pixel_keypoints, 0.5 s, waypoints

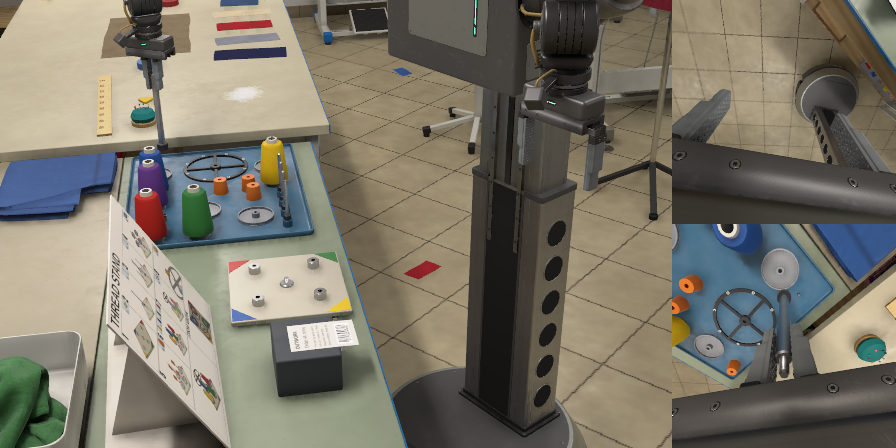R -441 -340 2268, 3 88 47, -92 -17 37, 15. L 321 -81 1352, 3 88 47, -61 -35 71, 110. Base. Camera 984, -3 -88 -47

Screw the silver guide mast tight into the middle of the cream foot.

R351231429360309432352307429 L725298500 B500500500
